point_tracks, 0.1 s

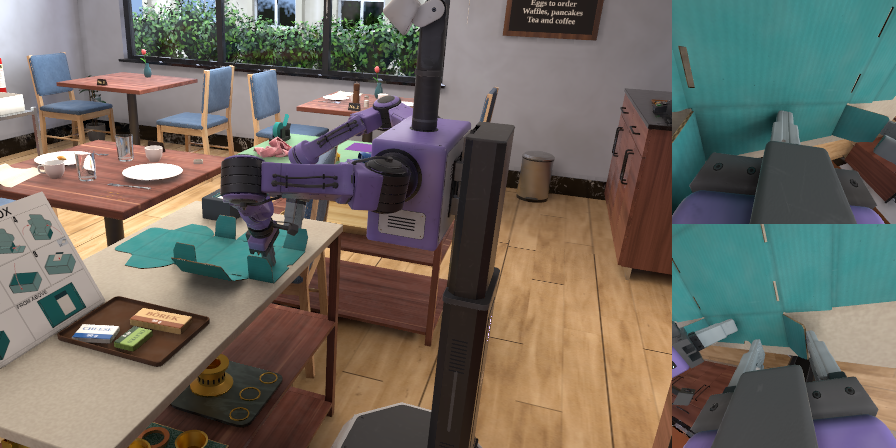R -130 -1 1786, -15 99 0, 29 4 96, 61. L -187 105 1668, 10 71 70, 32 -68 66, 0. Base. Camera 722, 3 -93 -36
0: (298.2, 183.6, 1.785)
1: (287.1, 222.1, 1.747)
2: (296.7, 223.3, 1.825)
10: (261.2, 230.3, 1.584)
11: (270.3, 257.5, 1.675)
12: (267.6, 262.7, 1.661)
base: (0.000, 0.000, 0.000)

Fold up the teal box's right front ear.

0: (294.5, 185.5, 1.764)
1: (283.1, 223.7, 1.723)
2: (291.7, 226.2, 1.792)
10: (261.2, 232.9, 1.587)
11: (270.7, 260.0, 1.677)
12: (267.9, 265.2, 1.664)
